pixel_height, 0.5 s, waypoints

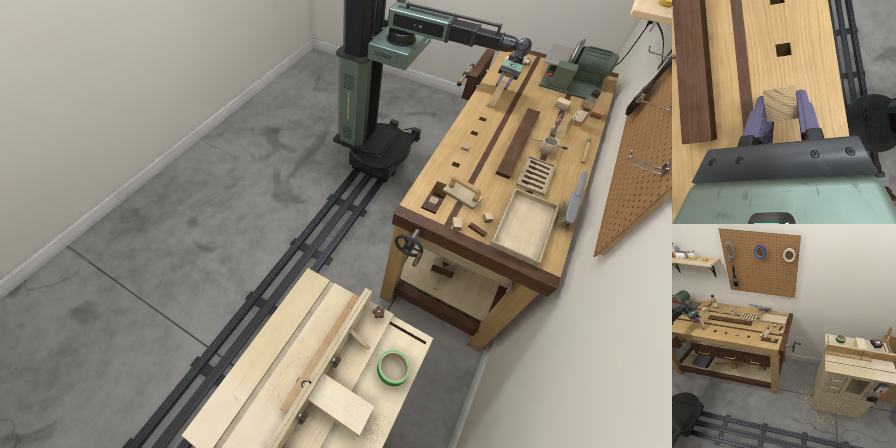R 786 1015 1552, -45 66 -60, -85 -10 53, 31. Base. Camera 1116, -1 81 59, 100 1 0

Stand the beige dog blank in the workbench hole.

R497087087505501484470 B500500500
